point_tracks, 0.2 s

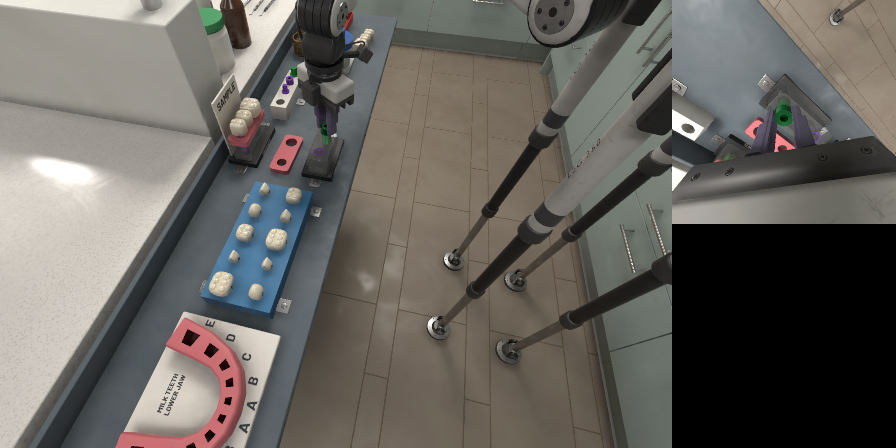R -20 -211 697, 0 54 84, 68 62 -40, 22. Base. Camera 1403, -1 -54 -84
0: (323.7, 71.9, 0.596)
1: (319.0, 119.3, 0.705)
2: (332.2, 129.2, 0.688)
base: (0.000, 0.000, 0.000)

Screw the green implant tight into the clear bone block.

0: (323.5, 71.9, 0.596)
1: (323.8, 119.3, 0.705)
2: (326.9, 129.5, 0.688)
